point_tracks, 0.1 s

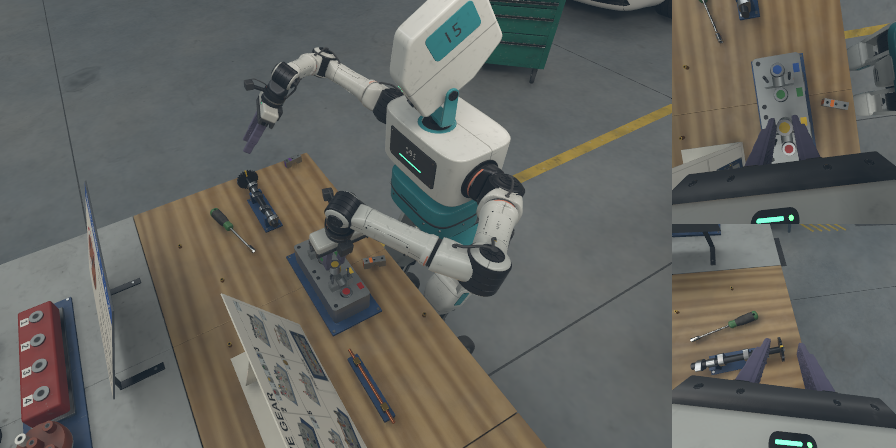R -281 -256 1390, -52 64 56, -16 -72 67, 50. L -6 97 1128, -8 49 87, 88 -37 29, 30. Base. Camera 1025, -5 -68 -73
0: (263.1, 113.0, 1.322)
1: (247.2, 149.2, 1.366)
2: (246.7, 136.1, 1.413)
10: (336.7, 239.3, 1.024)
11: (341.3, 256.8, 1.136)
12: (324.3, 264.5, 1.121)
base: (0.000, 0.000, 0.000)

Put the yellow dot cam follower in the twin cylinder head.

10: (336.8, 239.9, 1.026)
11: (336.3, 259.6, 1.133)
12: (329.5, 262.6, 1.127)
